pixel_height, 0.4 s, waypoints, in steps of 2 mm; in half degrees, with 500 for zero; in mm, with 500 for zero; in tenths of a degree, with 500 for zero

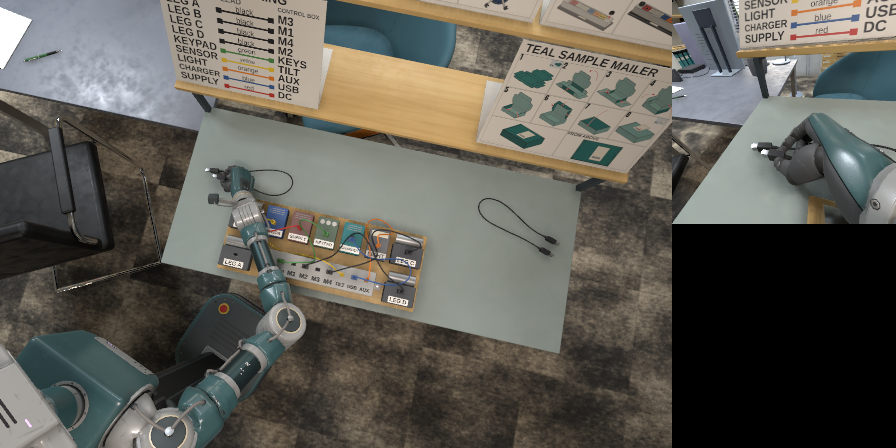R -353 1266 353, -64 74 22, 28 -5 96, 0, tips 15 37 123, 16 58 125, 6 44 69, -10 40 60, -21 40 54. Base. Camera 2155, -1 99 16, 100 1 0

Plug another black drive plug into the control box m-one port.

R222176450500500500501t506538477i509461474m500501495r500501497l500502497 B500500500
